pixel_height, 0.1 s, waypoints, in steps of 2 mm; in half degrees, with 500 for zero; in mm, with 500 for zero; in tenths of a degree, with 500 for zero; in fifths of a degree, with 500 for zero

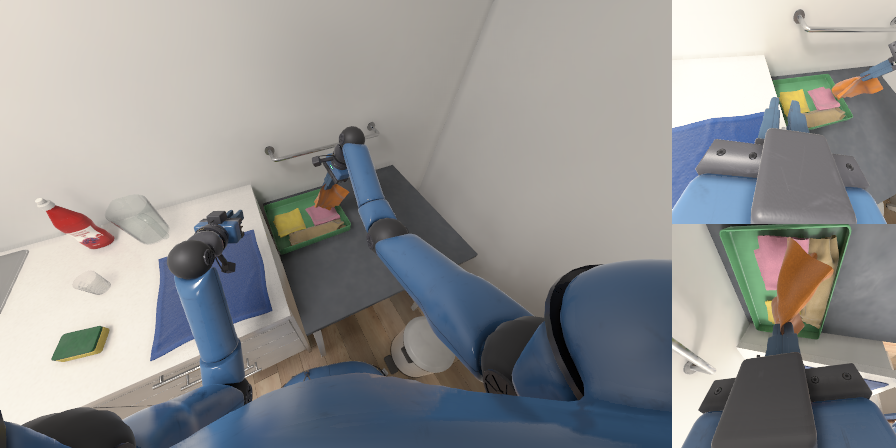R -32 580 637, -36 92 13, 49 30 -82, 3. L -286 488 409, -3 47 88, 100 0 3, 16. Base. Head -10 52. Camera 1596, 0 79 61, 100 0 0

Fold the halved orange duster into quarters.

R329185510499484494501 L234215554
